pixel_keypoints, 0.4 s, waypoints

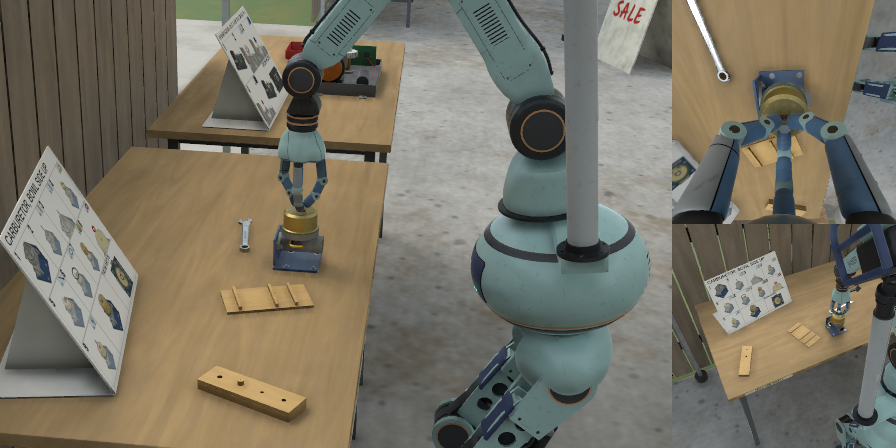R -69 -45 1975, -3 92 39, 79 26 -55, 9, tips 0 -11 146, 11 6 146, -11 6 146. Base. Camera 852, 4 -92 -38

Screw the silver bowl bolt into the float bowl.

R465377500464462501465467499t500506497i492495496m507496496 B500500500
